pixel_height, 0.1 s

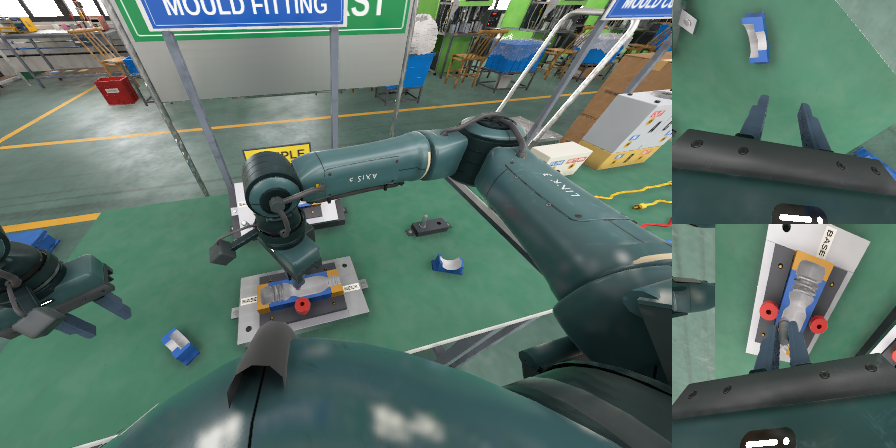R -76 366 219, 0 100 0, -70 0 72, 13. L -385 381 146, 1 100 1, -78 1 -62, 39. Base. Head -14 46. Camera 497, 0 72 70, 100 0 0

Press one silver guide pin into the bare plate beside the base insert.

R262291129500500501487 L105319116 B500500500
